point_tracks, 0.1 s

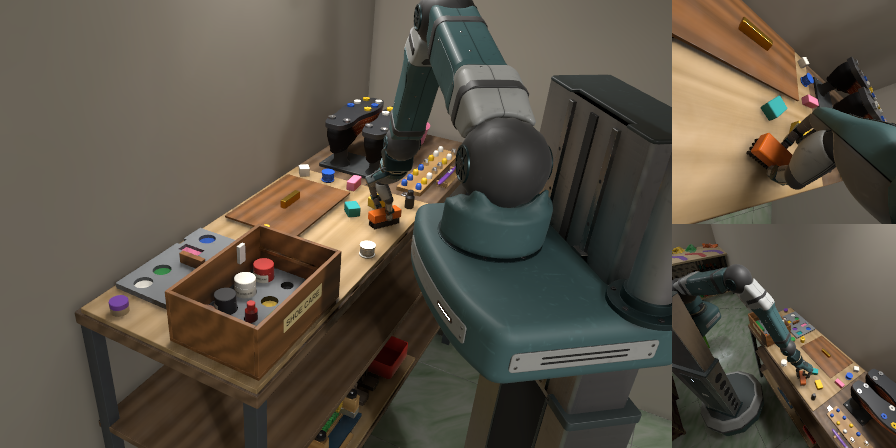R 118 -28 1521, 18 87 46, -41 -36 84, 13, tips 14 27 124, 16 67 125, 7 44 65. Base. Camera 774, 4 -87 -50
0: (376.2, 166.2, 1.466)
1: (386.9, 213.8, 1.507)
2: (380.4, 209.1, 1.535)
3: (0.014, 0.027, 0.124)
4: (0.016, 0.067, 0.125)
5: (0.007, 0.044, 0.065)
base: (0.000, 0.000, 0.000)

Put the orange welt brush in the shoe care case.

0: (384.2, 164.1, 1.474)
1: (385.2, 213.1, 1.512)
2: (383.1, 210.1, 1.530)
3: (0.018, 0.042, 0.120)
4: (0.017, 0.054, 0.121)
5: (0.007, 0.044, 0.064)
